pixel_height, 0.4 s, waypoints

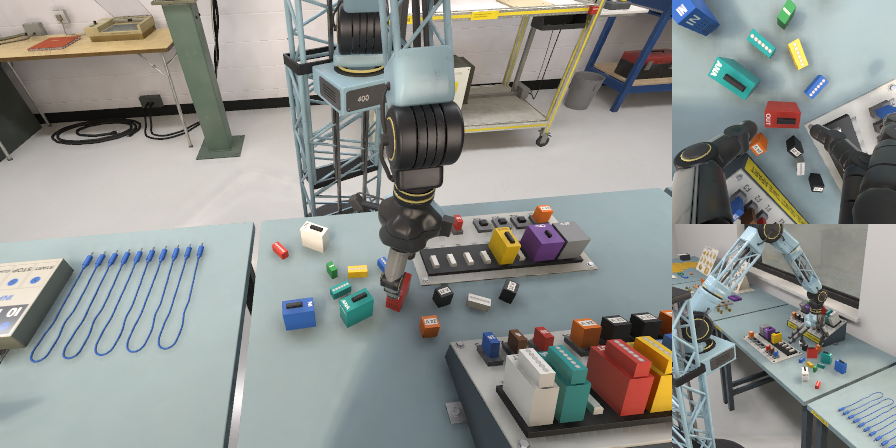R 109 488 401, 2 100 4, 45 -5 89, 71, tips 0 -49 176, 30 125 157, 0 46 178, -30 124 157. Camera 585, -2 68 73, 100 3 0

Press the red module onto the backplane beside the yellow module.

R401270090500501501501t500500500i500500500m500500500r500500500
